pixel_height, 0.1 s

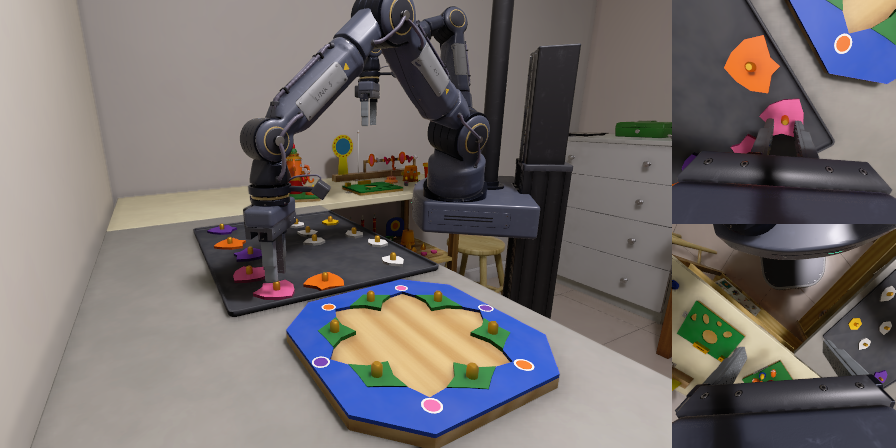R 108 23 1301, 0 100 0, -30 0 -95, 110. L -111 259 625, 0 100 0, -23 0 -97, 28. Base. Camera 304, -1 27 96, 100 2 0

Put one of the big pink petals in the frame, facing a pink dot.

R368121281500500500500 L275271043500500500500 B500500500
